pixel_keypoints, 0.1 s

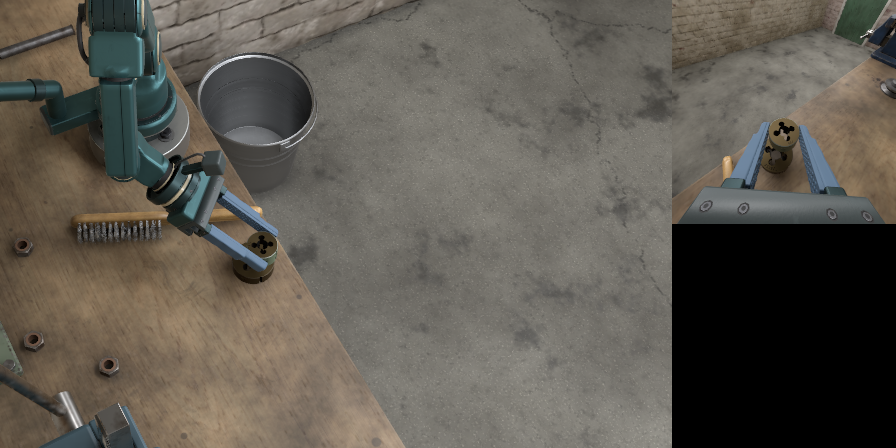R -99 31 1376, 70 53 48, -25 81 -53, 41. Camera 1276, 11 -51 -85

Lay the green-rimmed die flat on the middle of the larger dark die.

R353460506426507504415554508
